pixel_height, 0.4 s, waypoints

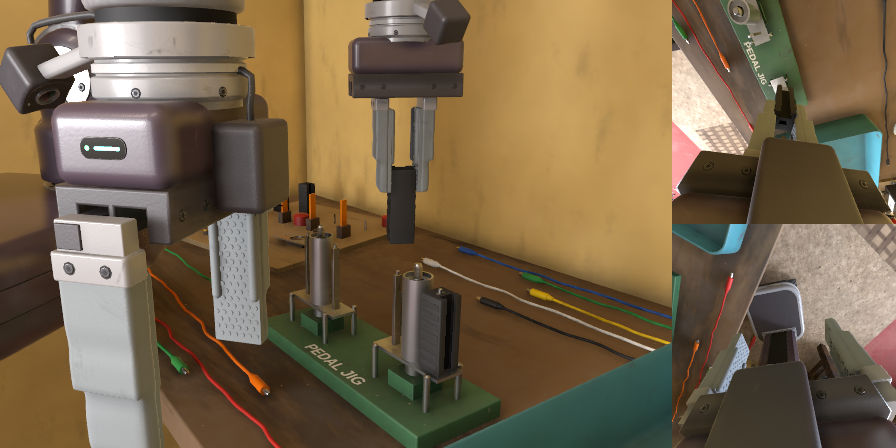R -69 134 256, 0 100 0, -29 0 -96, 94. L 60 98 542, 0 100 1, 100 0 6, 23. Base. Camera 304, 0 25 97, 100 1 0

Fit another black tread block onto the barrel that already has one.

R192362170500500500500 L397195194499440500478 B500500500
